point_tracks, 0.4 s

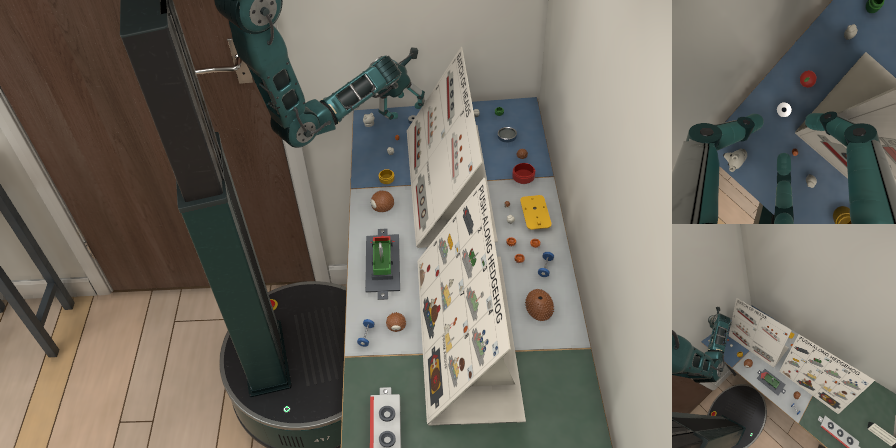R 183 -324 2084, 36 43 83, 22 83 -52, 58, tips 0 -37 152, 33 19 152, -32 19 152. Base. Camera 1417, -12 -67 -73
0: (389.4, 77.0, 1.984)
1: (399.0, 92.3, 2.104)
2: (406.7, 113.8, 2.063)
3: (0.000, -0.037, 0.152)
4: (0.033, 0.019, 0.152)
5: (-0.032, 0.019, 0.152)
base: (0.000, 0.000, 0.000)

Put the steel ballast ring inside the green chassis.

0: (395.2, 75.1, 1.995)
1: (401.1, 97.7, 2.110)
2: (412.1, 110.5, 2.074)
3: (0.000, -0.031, 0.152)
4: (0.027, 0.015, 0.152)
5: (-0.027, 0.015, 0.152)
